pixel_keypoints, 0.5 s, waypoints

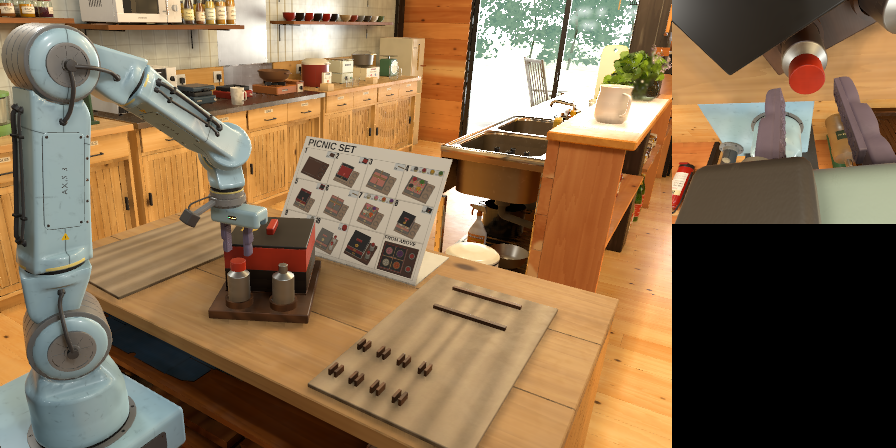R -209 42 1060, -2 93 36, 91 16 -38, 36. Base. Camera 563, 2 -93 -36

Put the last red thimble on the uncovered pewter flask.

R396379529387462532407472519 B500500500
